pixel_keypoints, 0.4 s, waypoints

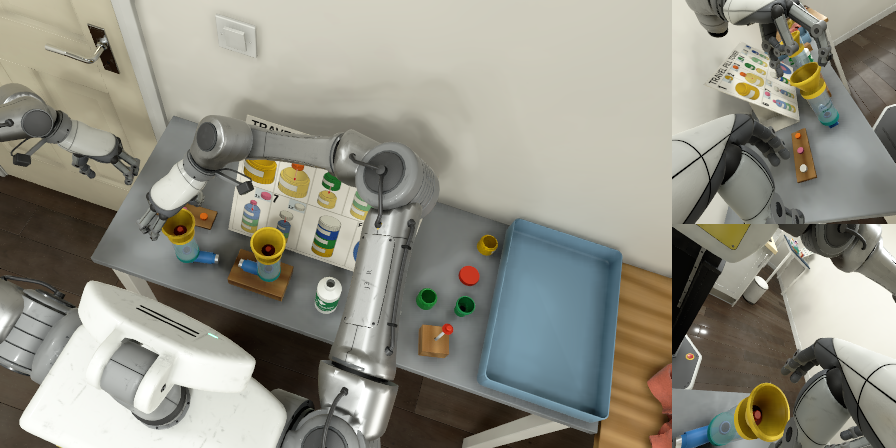R -321 -13 1127, -24 33 91, -77 51 -39, 91, tips 10 -2 134, 26 106 136, 7 104 135, -11 43 71. L -485 -104 1205, -9 44 89, -100 -2 -9, 62, tips 12 -11 134, 26 -89 135, 7 -90 135, -11 -43 71. Camera 2070, 9 -44 -89

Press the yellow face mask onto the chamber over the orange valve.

R334428446362445454309489449t500500500i500499500m500500500r500500500 L258379500253425500295427500t500500500i500500500m500501500
